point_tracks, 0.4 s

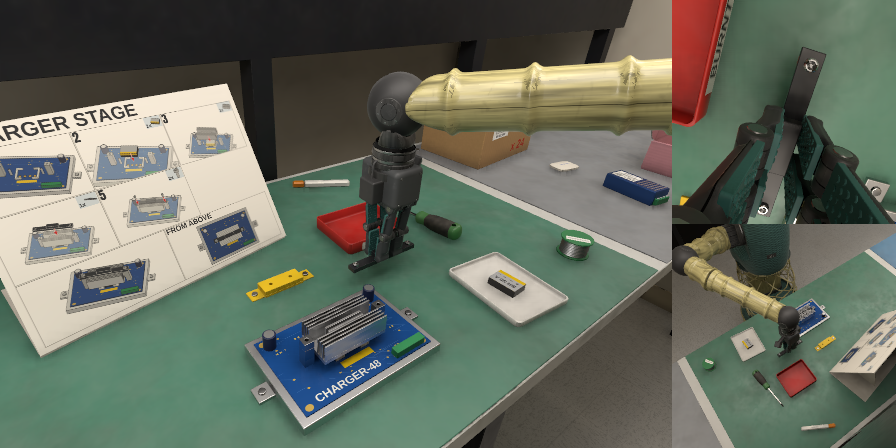R 79 34 700, -3 86 51, 59 42 -69, 13. Base. Camera 440, 3 -86 -51
0: (389.9, 177.5, 0.639)
1: (376.3, 239.3, 0.711)
2: (389.6, 248.4, 0.689)
base: (0.000, 0.000, 0.000)

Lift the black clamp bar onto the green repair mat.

0: (388.3, 195.8, 0.654)
1: (377.5, 256.1, 0.722)
2: (385.4, 261.8, 0.709)
